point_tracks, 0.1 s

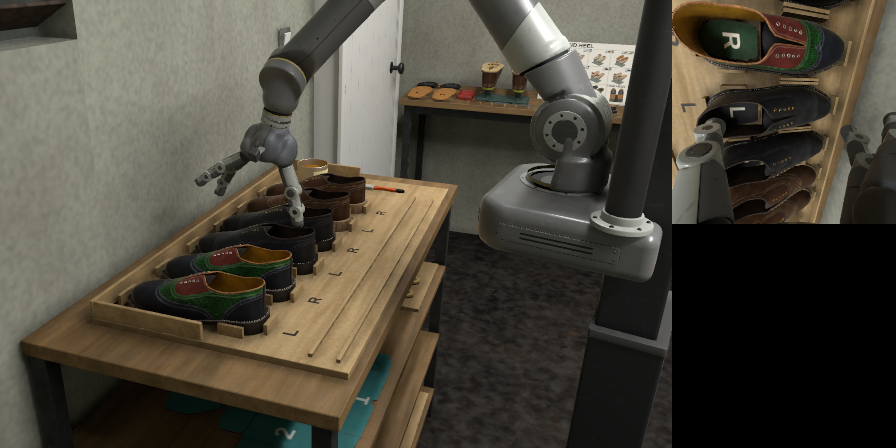R -163 -47 1356, -24 86 44, -92 -35 19, 152, tips 0 -93 176, 30 124 157, 0 90 178, -30 125 157. Base. Camera 641, 2 -92 -39
0: (268.8, 148.7, 1.303)
1: (294.6, 215.1, 1.340)
2: (221.7, 186.8, 1.373)
3: (0.000, -0.093, 0.176)
4: (0.030, 0.124, 0.157)
5: (0.000, 0.090, 0.178)
6: (-0.030, 0.125, 0.157)
base: (0.000, 0.000, 0.000)

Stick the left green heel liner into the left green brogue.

0: (283.7, 150.8, 1.279)
1: (304.3, 219.4, 1.321)
2: (231.6, 184.7, 1.348)
6: (-0.030, 0.124, 0.157)
